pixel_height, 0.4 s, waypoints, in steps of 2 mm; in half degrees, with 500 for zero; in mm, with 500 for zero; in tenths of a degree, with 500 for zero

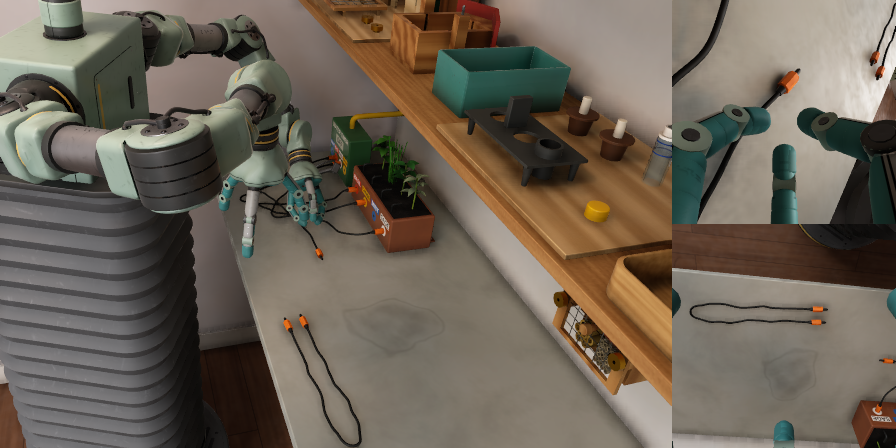R -88 615 911, 0 100 0, 12 0 99, 142, tips 0 -82 147, 71 41 147, -71 41 147. L 1 904 1366, 23 62 -75, 19 -78 -59, 23, tips 0 19 146, 17 -10 147, -17 -10 147. Base. Camera 1765, 4 56 83, 100 -7 0

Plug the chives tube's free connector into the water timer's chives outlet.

R258221575500500500500 L316237418502499500499t500500500i500500500m500500500 B500500500
